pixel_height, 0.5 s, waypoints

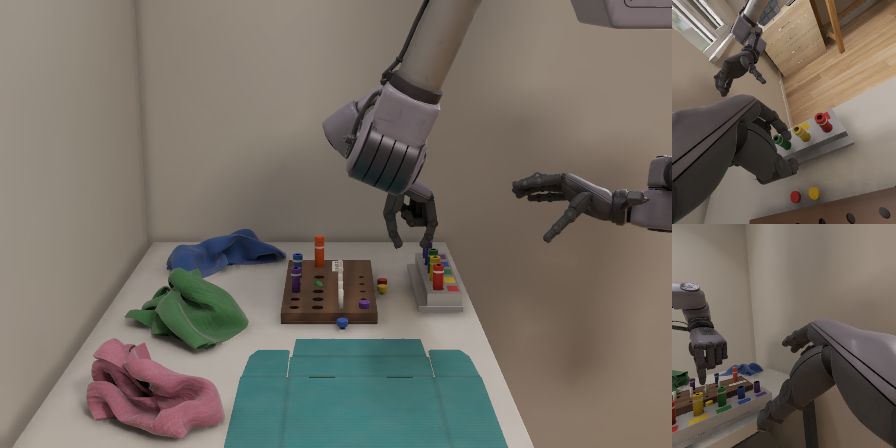R 360 401 1618, -89 44 -6, -36 -62 70, 96, tips 15 -12 123, 26 105 124, 5 106 125, -16 106 122, -40 102 103. L 130 430 1529, 2 100 1, -98 2 -18, 16, tips 16 -25 124, 22 -68 125, 5 -43 74, -11 -40 66, -27 -38 59. Base. Camera 533, 0 25 97, 100 0 0

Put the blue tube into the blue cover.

R533210131t500500500i500500500r500500500 L295230105498443501500t500500500i500500500m500500500r500500500l500500500 B500500500
